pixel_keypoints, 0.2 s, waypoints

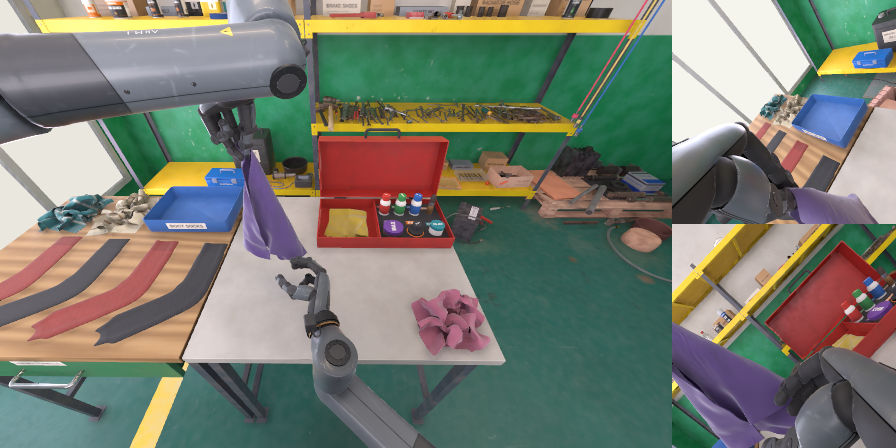R -107 109 575, -83 -30 47, 55 -57 62, 33, tips 17 22 123, 26 71 124, 6 71 125, -13 40 67. L -177 -139 475, -1 74 67, 91 29 -31, 0, tips 17 -44 123, 24 -54 126, 6 -44 123, -14 -43 57. Base. Head 0 42. Camera 1462, 0 -74 -67

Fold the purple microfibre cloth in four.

R493604500442581500457558500t500500500i500500500m500500500r500500500 L388282499410391499402387499t505467481i498524489m500514490r500500500 B500500500 E499500
